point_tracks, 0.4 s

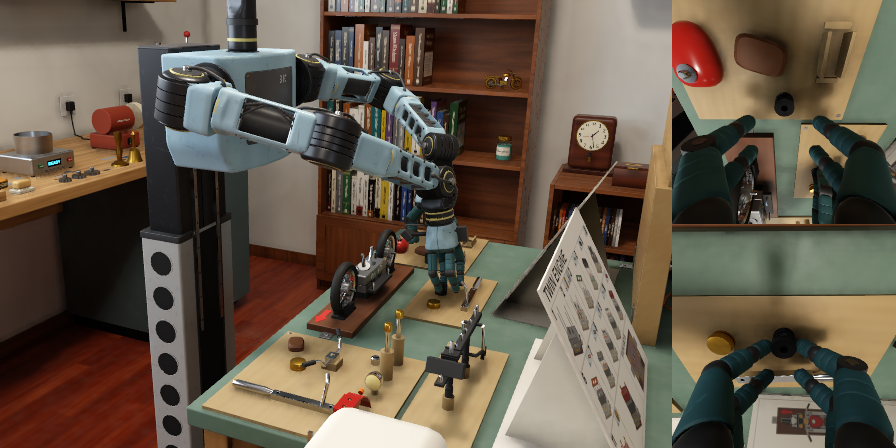R 242 126 1429, 17 96 21, 40 -26 88, 23, tips 19 -20 131, 19 20 131, -19 19 131, -19 -19 131. L 223 38 1594, -10 99 11, 91 13 -39, 59, tips 19 37 131, 19 -38 131, -19 -37 131, -19 37 131. Base. Camera 1370, 2 -96 -29
0: (440.7, 228.0, 1.405)
1: (445.8, 285.5, 1.410)
2: (450.9, 278.7, 1.448)
3: (0.019, -0.020, 0.131)
4: (0.019, 0.020, 0.131)
5: (-0.019, 0.019, 0.131)
6: (-0.019, -0.019, 0.131)
10: (434.1, 189.0, 1.581)
11: (444.5, 241.4, 1.579)
12: (412.5, 236.7, 1.609)
13: (0.019, 0.037, 0.131)
14: (0.019, -0.038, 0.131)
15: (-0.019, -0.037, 0.131)
16: (-0.019, 0.037, 0.131)
base: (0.000, 0.000, 0.000)

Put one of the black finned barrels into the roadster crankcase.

0: (438.8, 224.2, 1.400)
1: (445.6, 280.2, 1.415)
2: (448.4, 276.2, 1.437)
3: (0.019, -0.011, 0.127)
4: (0.019, 0.005, 0.126)
5: (-0.019, 0.005, 0.126)
6: (-0.019, -0.006, 0.126)
10: (434.2, 189.0, 1.581)
11: (444.6, 241.4, 1.578)
12: (412.5, 236.7, 1.609)
13: (0.019, 0.038, 0.131)
15: (-0.019, -0.038, 0.131)
